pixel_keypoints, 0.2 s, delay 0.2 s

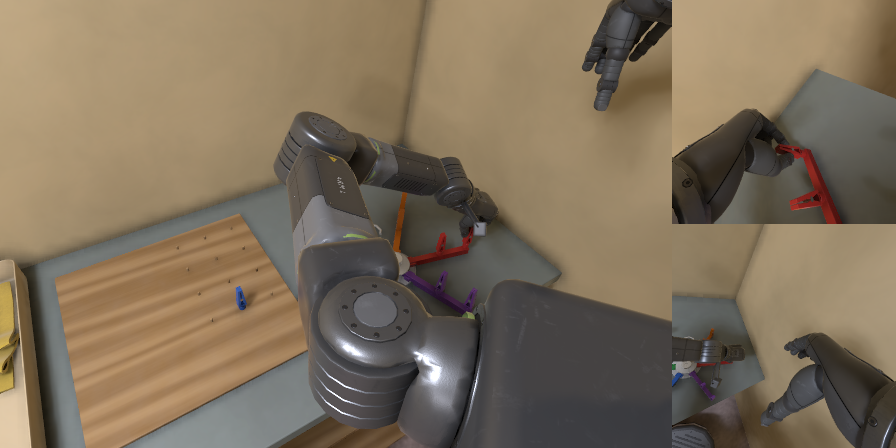R 338 -185 551, -3 72 69, 33 -64 69, 96, tips 15 -12 123, 21 106 124, 4 106 125, -13 107 122, -28 104 102. L 303 18 969, -5 57 82, -94 25 -23, 0, tips 15 -37 124, 16 -60 125, 7 -45 62, -10 -43 56, -22 -42 51. Base. Camera 741, 4 -72 -69

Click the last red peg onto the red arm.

R807136503 L647468510626517510631515508t502489497i502510497m500500500r500500500l500500500 B500500500
